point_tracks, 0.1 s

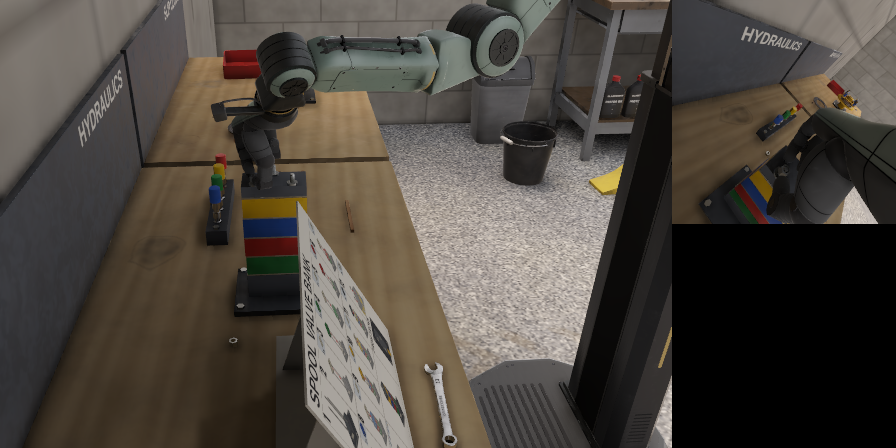R -135 -71 1098, 0 86 50, -40 -46 79, 11, tips 22 34 129, 23 78 130, 8 52 85, -13 50 74. Base. Camera 733, 1 -87 -50
0: (250.3, 112.8, 1.038)
1: (257.9, 184.4, 1.086)
2: (252.3, 176.8, 1.111)
3: (0.022, 0.034, 0.129)
4: (0.023, 0.078, 0.130)
5: (0.008, 0.052, 0.085)
6: (-0.013, 0.050, 0.074)
base: (0.000, 0.000, 0.000)

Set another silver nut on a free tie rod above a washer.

0: (249.7, 103.9, 1.030)
1: (257.3, 176.3, 1.078)
2: (251.7, 168.9, 1.103)
5: (0.008, 0.053, 0.089)
6: (-0.013, 0.049, 0.078)
